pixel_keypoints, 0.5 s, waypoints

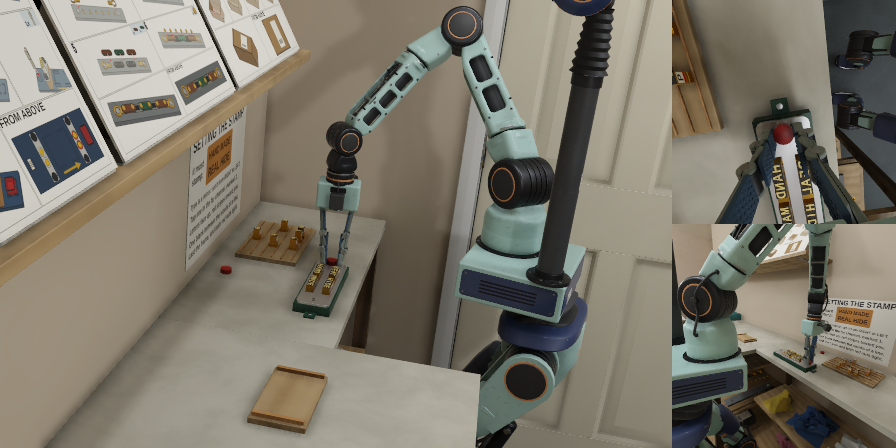R -8 73 2099, -10 94 34, 99 12 -5, 25. Base. Camera 1665, 10 -93 -35

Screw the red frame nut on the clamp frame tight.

R499472500492539508498549493 B500500500
